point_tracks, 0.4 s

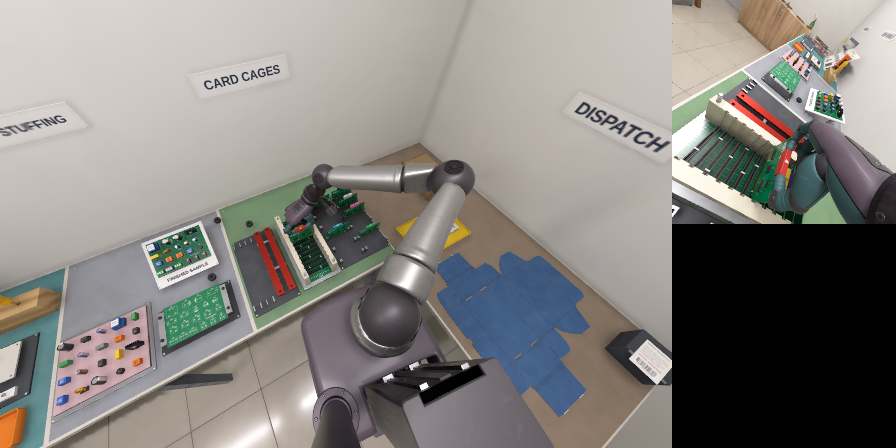R -130 22 826, -1 53 85, -87 41 -26, 22, tips 17 21 107, 17 71 107, 6 45 62, -10 43 56, -22 42 51. Base. Camera 824, 0 -55 -84
0: (295.1, 210.0, 0.724)
1: (304.9, 226.5, 0.832)
2: (294.4, 231.2, 0.821)
3: (0.017, 0.021, 0.107)
4: (0.017, 0.071, 0.107)
5: (0.006, 0.045, 0.062)
6: (-0.010, 0.043, 0.056)
7: (-0.022, 0.042, 0.051)
base: (0.000, 0.000, 0.000)

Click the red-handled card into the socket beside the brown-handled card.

0: (297.0, 216.8, 0.757)
1: (304.4, 232.7, 0.862)
2: (298.0, 235.7, 0.855)
3: (0.017, 0.028, 0.104)
4: (0.018, 0.064, 0.105)
5: (0.006, 0.044, 0.063)
6: (-0.011, 0.043, 0.056)
